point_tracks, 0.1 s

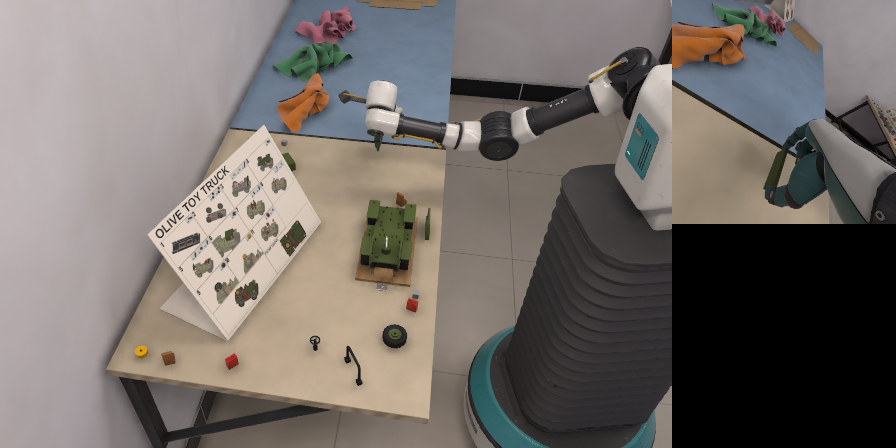R 127 -255 1718, 1 71 70, 24 -68 69, 40, tips 15 8 125, 15 80 125, 6 45 63, -10 43 56, -22 42 51. Base. Camera 1877, -1 -72 -70
0: (381.2, 98.6, 1.634)
1: (377.2, 140.5, 1.697)
2: (381.1, 128.5, 1.739)
3: (0.015, 0.008, 0.125)
4: (0.015, 0.080, 0.125)
5: (0.006, 0.045, 0.063)
6: (-0.010, 0.043, 0.056)
7: (-0.022, 0.042, 0.051)
base: (0.000, 0.000, 0.000)

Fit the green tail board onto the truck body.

0: (381.2, 98.6, 1.634)
1: (377.7, 138.9, 1.702)
2: (380.7, 130.0, 1.733)
3: (0.016, 0.030, 0.123)
4: (0.017, 0.059, 0.122)
5: (0.006, 0.044, 0.063)
7: (-0.021, 0.041, 0.052)
base: (-0.001, 0.000, 0.014)
